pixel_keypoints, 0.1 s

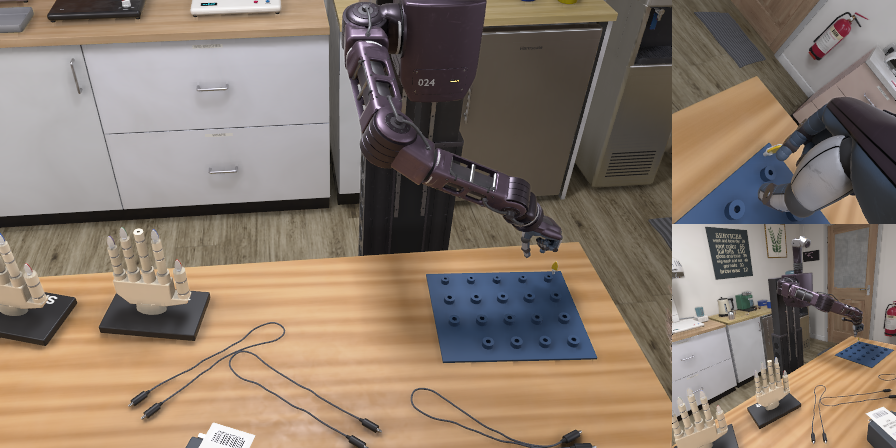R 423 57 1405, 0 77 64, 95 -21 25, 13, tips 12 21 105, 13 58 105, 5 36 62, -8 34 55, -18 33 50. Base. Camera 1877, 0 -77 -63

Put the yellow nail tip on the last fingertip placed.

R727474510710543509720538509t500500500i500500499m500500500r500500500l500500500 B500500500
